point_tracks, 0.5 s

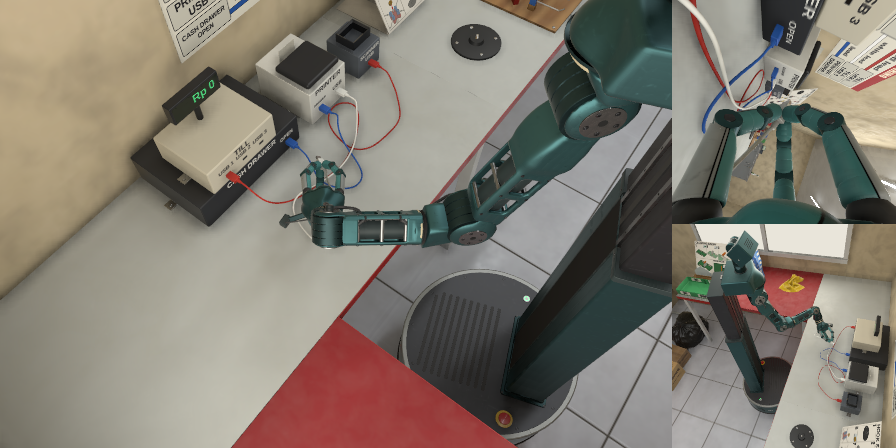R -35 -125 1254, -6 -77 63, 11 -63 -77, 4, tips 0 -12 151, 6 3 151, -11 6 151. Base. Camera 1918, -3 -50 -87
0: (322.2, 207.6, 1.179)
1: (319.1, 170.9, 1.264)
2: (320.0, 163.3, 1.245)
3: (0.000, -0.012, 0.151)
4: (0.006, 0.003, 0.151)
5: (-0.011, 0.006, 0.151)
base: (0.000, 0.000, 0.000)

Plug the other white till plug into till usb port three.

0: (311.8, 204.4, 1.184)
1: (301.9, 164.5, 1.257)
2: (299.7, 159.1, 1.240)
3: (0.000, -0.001, 0.145)
4: (0.000, -0.002, 0.147)
5: (0.002, -0.005, 0.141)
